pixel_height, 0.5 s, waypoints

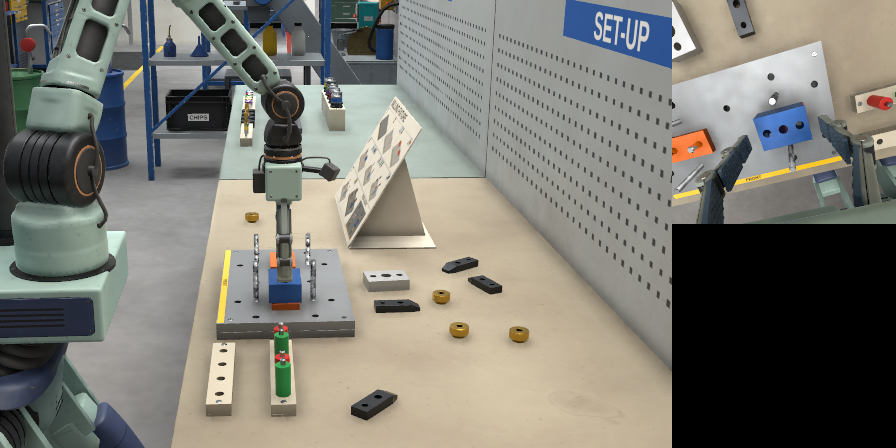R -84 528 1502, 0 100 0, 7 0 -100, 102. Base. Camera 630, 0 29 96, 100 -1 0

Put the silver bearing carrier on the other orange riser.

R301232148500518500501 B500500500
